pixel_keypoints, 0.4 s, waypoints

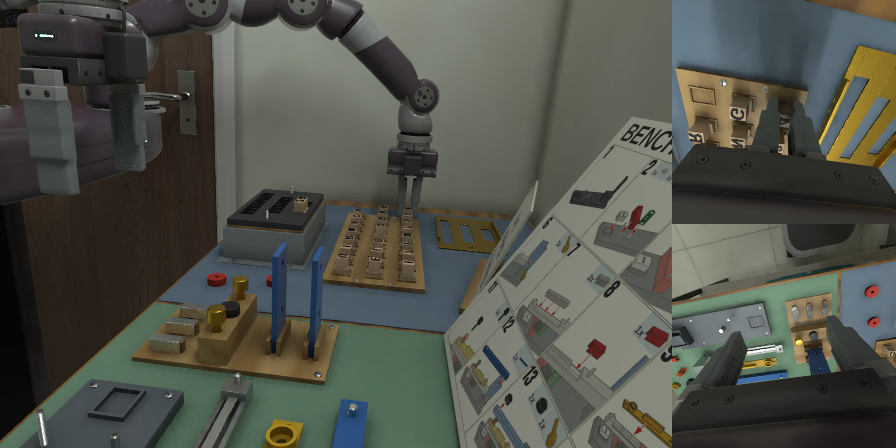R -214 -51 432, -5 95 30, 14 -29 95, 94. L 146 -30 977, -5 95 29, 99 9 -12, 16. Base. Camera 292, 5 -95 -30

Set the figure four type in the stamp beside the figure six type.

R249201501 L572356479572447480561446479 B500500500
